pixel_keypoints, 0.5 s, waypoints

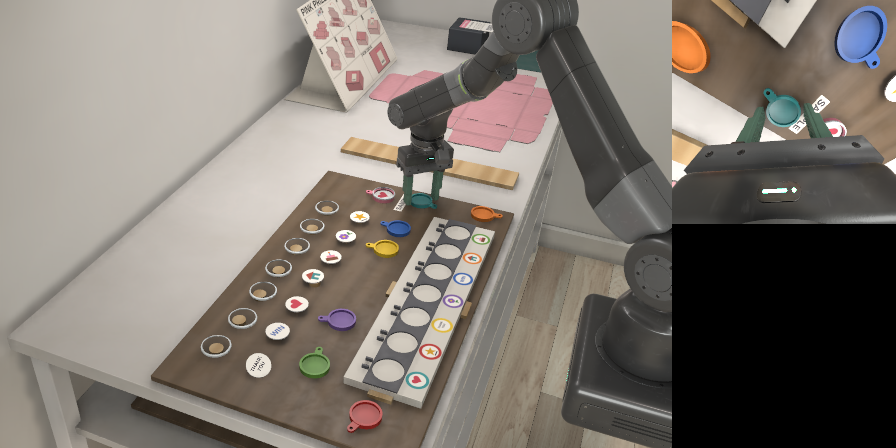R 187 -61 1611, -2 83 56, -94 17 -29, 56. Base. Camera 886, 2 -83 -56

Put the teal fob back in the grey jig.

R588377495597446494571453496 B500500500
